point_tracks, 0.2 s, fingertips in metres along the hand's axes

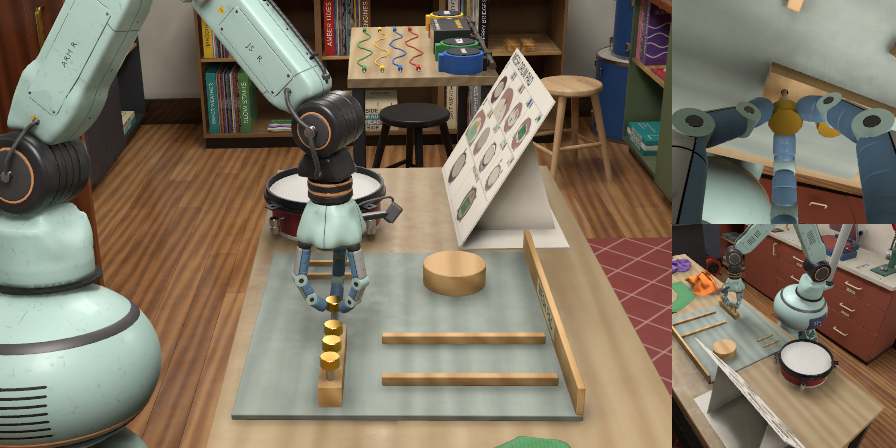R -3 103 1331, 3 93 38, -20 37 -91, 19, tips 0 -17 146, 16 9 146, -15 9 146. Base. Camera 1538, -3 -92 -38
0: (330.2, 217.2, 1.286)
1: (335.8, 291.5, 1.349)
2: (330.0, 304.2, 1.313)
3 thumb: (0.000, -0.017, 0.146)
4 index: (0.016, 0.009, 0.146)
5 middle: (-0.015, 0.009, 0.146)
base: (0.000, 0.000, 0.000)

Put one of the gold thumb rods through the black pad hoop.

0: (330.2, 206.0, 1.279)
1: (334.7, 283.5, 1.336)
2: (330.9, 291.4, 1.313)
3 thumb: (0.000, -0.004, 0.139)
4 index: (-0.002, -0.001, 0.136)
5 middle: (0.003, -0.002, 0.135)
